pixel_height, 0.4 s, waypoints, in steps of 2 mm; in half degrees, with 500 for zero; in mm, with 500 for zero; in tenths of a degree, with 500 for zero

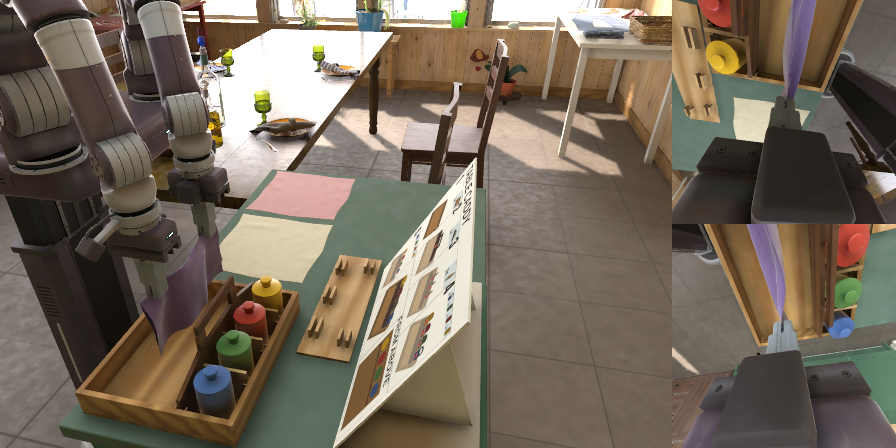R -298 503 642, 0 100 2, 97 0 -26, 2. L -253 499 811, 0 100 0, -97 0 25, 2. Base. Camera 1538, -1 52 85, 100 2 0

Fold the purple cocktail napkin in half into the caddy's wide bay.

R140307516499500500498 L193243518499500500503
